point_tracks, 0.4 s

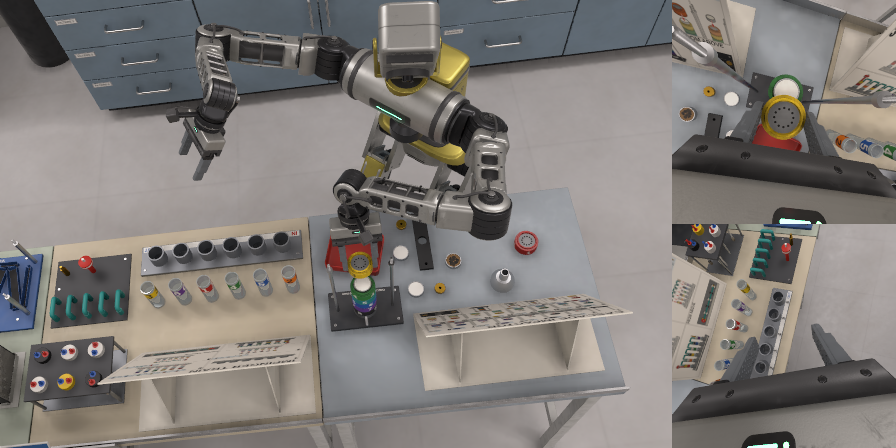R -340 -144 1627, -43 66 62, -49 -75 45, 74. L 55 89 1580, 11 80 59, -99 12 3, 57. Base. Camera 1625, -8 -48 -88
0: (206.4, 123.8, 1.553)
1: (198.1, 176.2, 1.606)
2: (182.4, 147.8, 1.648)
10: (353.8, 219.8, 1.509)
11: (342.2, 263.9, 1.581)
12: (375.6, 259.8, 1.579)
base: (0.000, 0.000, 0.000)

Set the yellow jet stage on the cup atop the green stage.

0: (206.3, 123.7, 1.553)
1: (198.1, 176.1, 1.606)
2: (182.4, 147.8, 1.648)
10: (355.8, 234.9, 1.496)
11: (346.2, 278.5, 1.568)
12: (375.6, 274.9, 1.566)
